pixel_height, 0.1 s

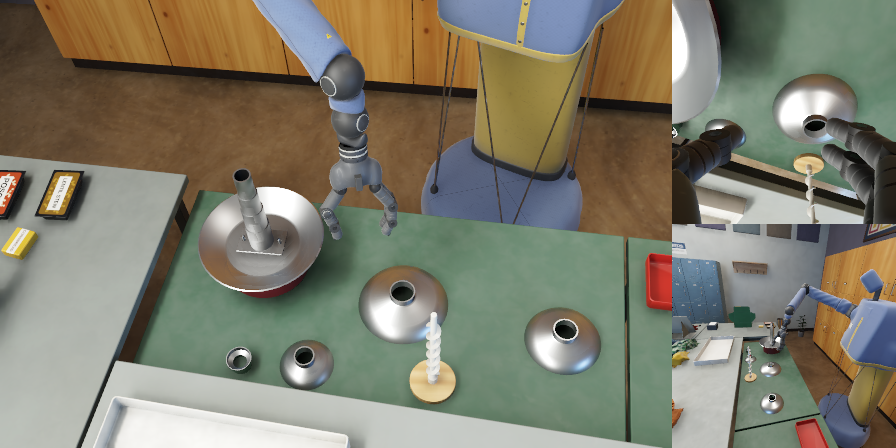R -75 1368 970, 2 93 -37, 99 5 16, 86, tips 0 -55 176, 15 53 178, -15 53 178. Base. Camera 1560, -8 81 58, 100 10 0

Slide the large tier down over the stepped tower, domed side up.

R379244166499499502501t500500500i500500500m500500500 B500500500
